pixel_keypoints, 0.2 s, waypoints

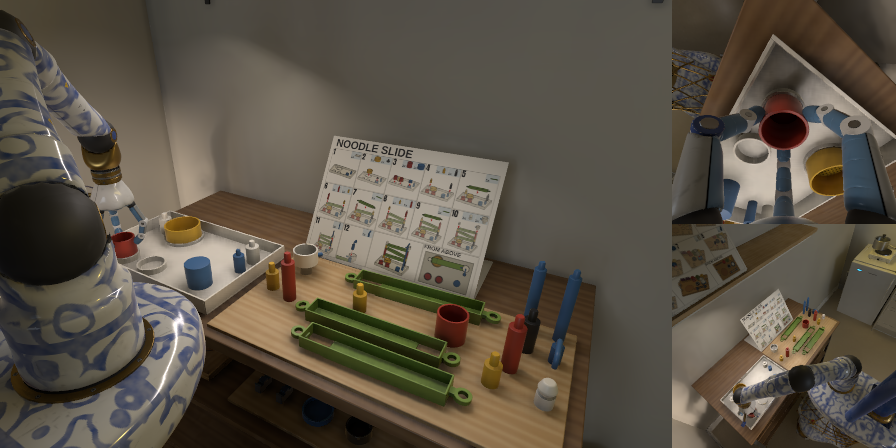R -510 35 1046, -1 89 45, 43 -40 81, 49, tips 0 -33 146, 28 16 146, -29 16 146. Base. Camera 554, 0 -90 -44

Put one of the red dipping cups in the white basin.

R276451500274531497299511503t500498500i502501500m498502500 B500500500
